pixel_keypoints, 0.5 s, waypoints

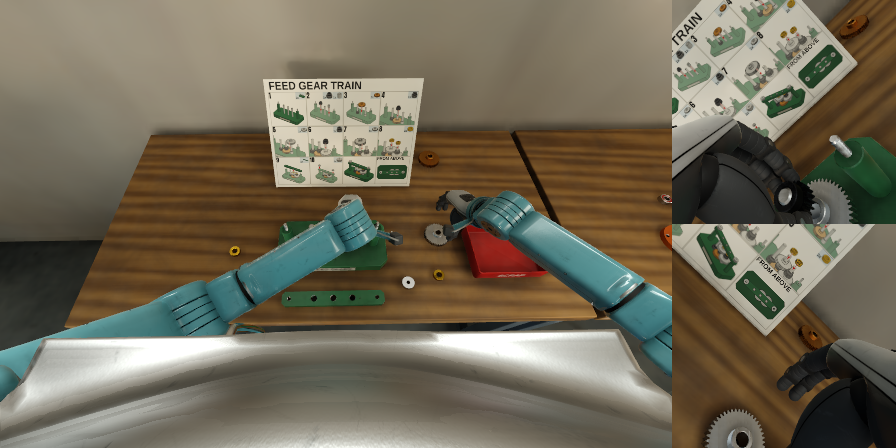R 286 -7 712, 0 50 86, -2 -86 50, 75, tips 16 2 124, 24 92 126, 6 92 125. L 37 8 670, 0 50 87, 2 87 -50, 22, tips 16 -27 124, 23 -65 125, 6 -64 125. Base. Camera 696, 0 -50 -87

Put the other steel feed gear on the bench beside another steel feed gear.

R616419366601500379593445393t500500500i500500500m500500500 L502432399501491421501476411t501482496i499508498m500509497 B500500500
